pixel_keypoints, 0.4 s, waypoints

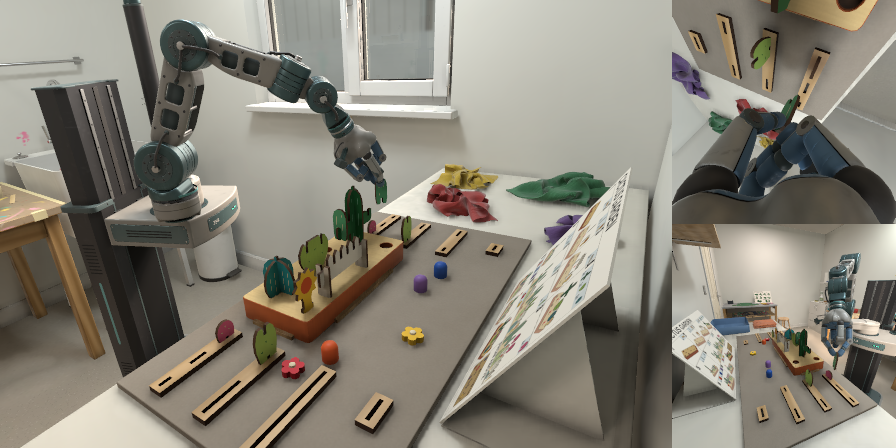R 103 -112 1058, 53 67 52, -42 -33 85, 1, tips 0 -10 158, -23 0 96, 0 11 159, 16 0 125. Base. Camera 477, -6 -92 -39

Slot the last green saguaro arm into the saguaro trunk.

R505361476534423455534420450t500506497i499500503m500491496r503500496 B500500500
